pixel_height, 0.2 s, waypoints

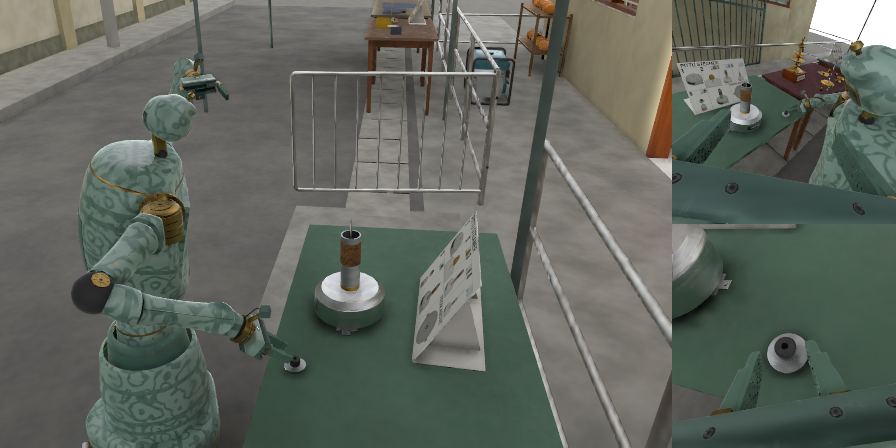R -129 985 1192, 72 66 22, 28 0 -96, 46. L -413 515 1884, 50 24 -83, -86 2 -51, 110. Base. Camera 1048, 0 46 89, 100 0 0

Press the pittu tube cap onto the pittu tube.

R290355044500500500498 L208098533 B500500500
